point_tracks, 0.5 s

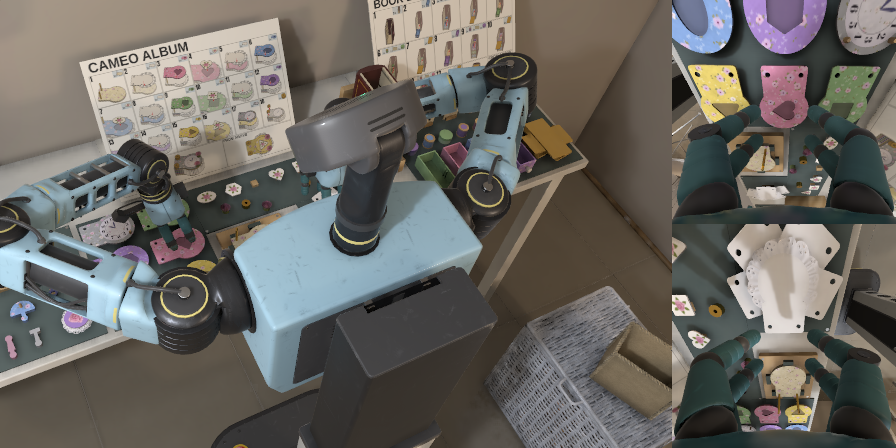R -33 -51 1433, -21 61 76, 46 75 -48, 48, tips 19 -32 131, 19 32 131, -19 32 131, -19 -32 131. L -315 9 1362, 6 51 86, -46 -75 48, 48, tips 19 32 131, 19 -32 131, -19 -32 131, -19 32 131. Base. Camera 1204, 12 -59 -80
0: (331.1, 158.7, 1.342)
1: (311.9, 186.5, 1.449)
2: (326.4, 210.5, 1.417)
3: (0.019, -0.032, 0.131)
4: (0.019, 0.032, 0.131)
5: (-0.019, 0.032, 0.131)
6: (-0.019, -0.032, 0.131)
10: (158.1, 194.6, 1.259)
11: (169.5, 214.9, 1.378)
12: (181.5, 240.7, 1.346)
13: (0.019, 0.032, 0.131)
14: (0.019, -0.032, 0.131)
15: (-0.019, -0.032, 0.131)
16: (-0.019, 0.032, 0.131)
base: (0.000, 0.000, 0.000)

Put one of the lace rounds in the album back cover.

0: (330.7, 164.4, 1.355)
1: (311.7, 191.5, 1.462)
2: (326.3, 215.4, 1.430)
4: (0.019, 0.032, 0.130)
5: (-0.019, 0.032, 0.130)
6: (-0.019, -0.032, 0.130)
10: (159.5, 200.0, 1.271)
11: (170.7, 219.6, 1.391)
12: (182.5, 245.4, 1.358)
14: (0.019, -0.032, 0.132)
15: (-0.019, -0.032, 0.132)
16: (-0.019, 0.032, 0.132)
